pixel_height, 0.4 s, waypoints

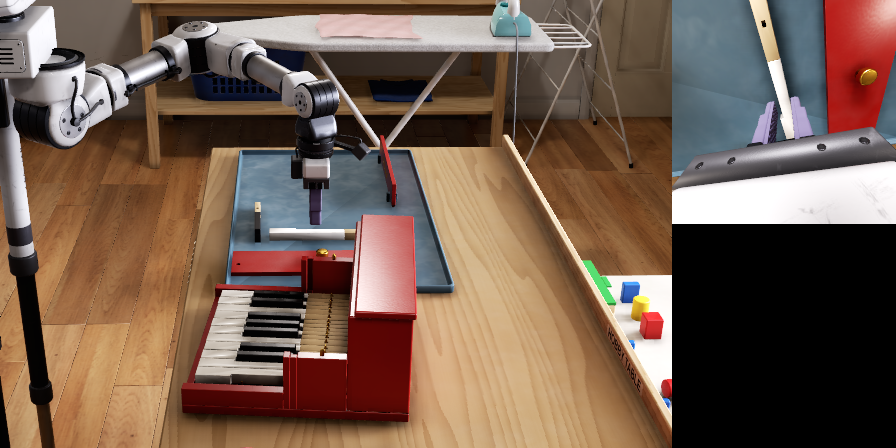R -28 789 1824, 0 100 0, 4 0 -100, 20. Base. Camera 843, 1 40 91, 100 -1 0

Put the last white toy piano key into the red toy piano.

R315226029
